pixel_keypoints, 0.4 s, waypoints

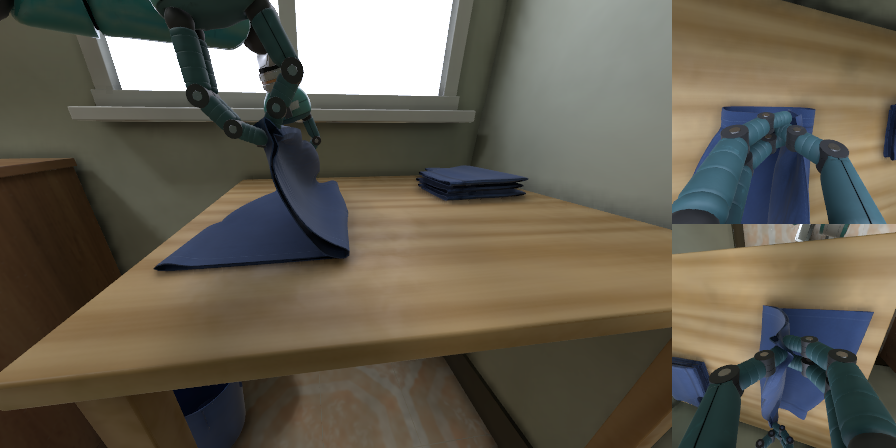R -69 -92 220, 27 86 43, -95 32 -6, 0, tips 0 -5 141, 12 6 144, -12 7 144. L -68 -144 507, 24 74 62, 96 -29 -3, 0, tips 0 -2 142, 12 0 145, -12 3 144. Base. Head 13 23. Camera 908, 0 -92 -38

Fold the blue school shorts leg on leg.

R311198536405407528382421531t500522486i500481490m500480489 L432338511464414507456419508t500492496i500509496m500506497 B500500500
